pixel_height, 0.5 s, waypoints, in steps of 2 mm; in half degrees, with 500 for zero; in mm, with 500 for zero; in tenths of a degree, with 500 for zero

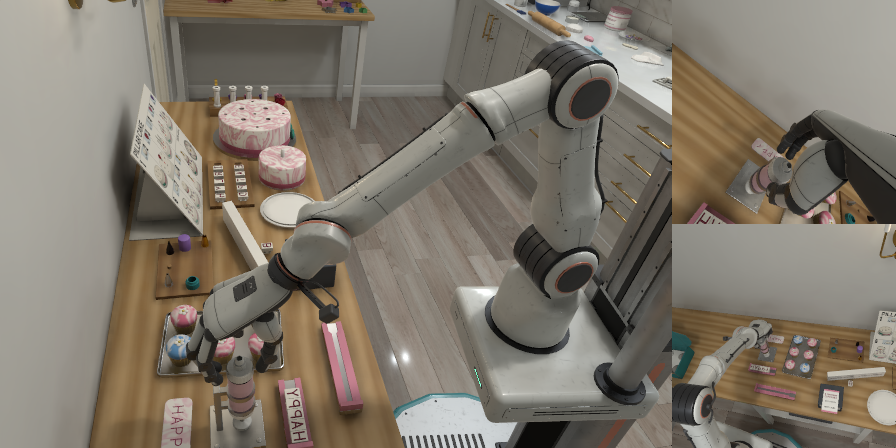R -104 750 570, -1 100 -1, -97 -1 -26, 55, tips 22 28 176, 33 105 178, 9 105 178, -14 58 93, -30 55 84. Base. Camera 1734, 5 60 80, 100 -8 0

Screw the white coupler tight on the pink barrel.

R239366492500439500499t501500500i500500500m500500500r500500500l500500500 B500500500
